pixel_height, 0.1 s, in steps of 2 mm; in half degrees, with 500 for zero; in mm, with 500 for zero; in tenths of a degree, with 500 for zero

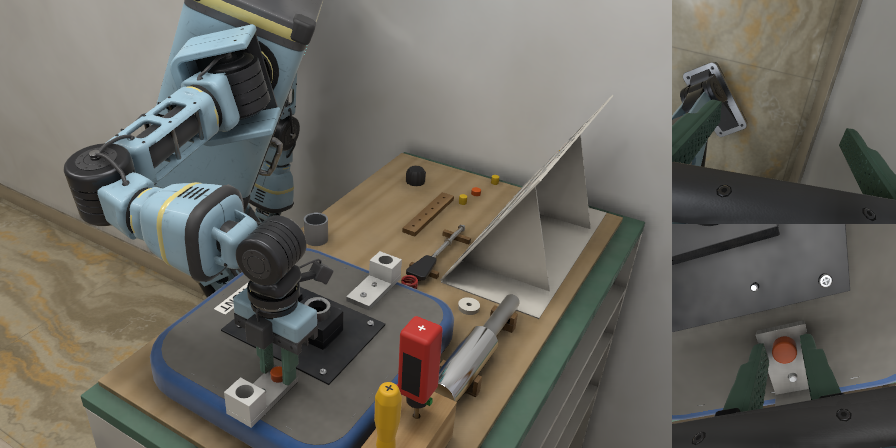R -85 715 731, -1 100 0, 82 0 -57, 31. L -213 1308 1721, -4 100 9, 56 -6 83, 110. Base. Camera 1648, 0 54 84, 100 0 0

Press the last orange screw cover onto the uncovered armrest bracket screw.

R280351480500500500500 L267279170 B500500500
